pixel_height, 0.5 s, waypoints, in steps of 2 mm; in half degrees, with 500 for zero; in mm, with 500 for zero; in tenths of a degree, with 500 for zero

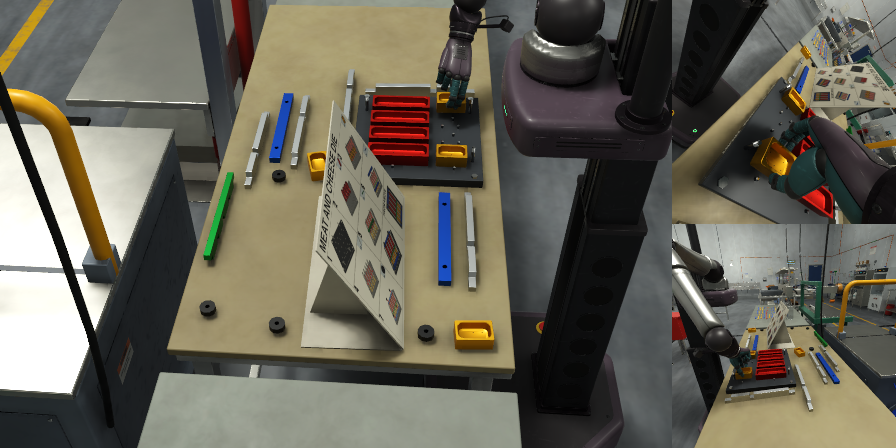R 247 1139 1604, -20 98 1, -9 -1 -100, 40, tips 15 19 124, 24 74 125, 7 74 125, -10 43 55, -22 41 51. Base. Camera 2058, -2 70 72, 100 3 0

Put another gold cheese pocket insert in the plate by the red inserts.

R450099456501501501485t502528492i498486497m499487496r500499500l500500500 B500500500
